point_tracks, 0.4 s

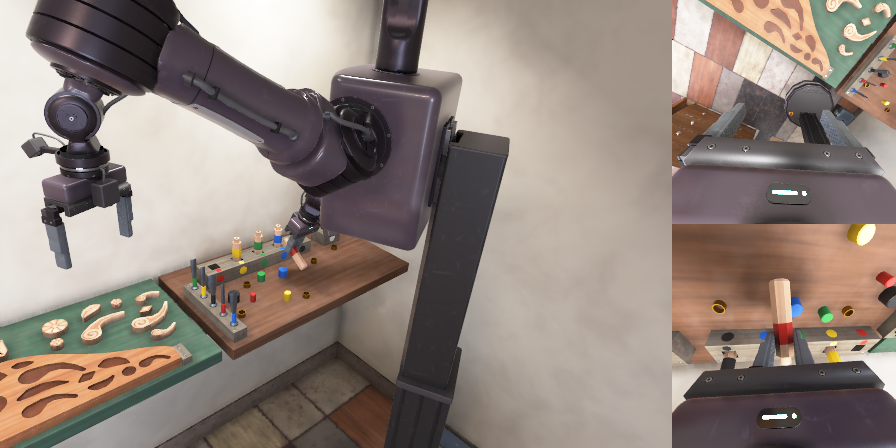R -137 73 1381, -43 73 53, -59 23 -78, 25. L -382 31 705, -9 90 43, 36 -37 86, 110. Base. Camera 765, 9 -90 -43
0: (306.3, 218.3, 1.317)
1: (295.9, 244.5, 1.398)
2: (286.4, 248.3, 1.363)
10: (84.7, 171.3, 0.654)
11: (126.8, 227.2, 0.761)
12: (59.7, 260.6, 0.649)
base: (0.000, 0.000, 0.000)

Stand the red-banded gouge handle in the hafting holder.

0: (291.5, 220.8, 1.277)
1: (272.4, 240.5, 1.358)
2: (265.5, 243.6, 1.332)
10: (84.8, 171.3, 0.654)
11: (126.9, 227.2, 0.761)
12: (59.7, 260.6, 0.649)
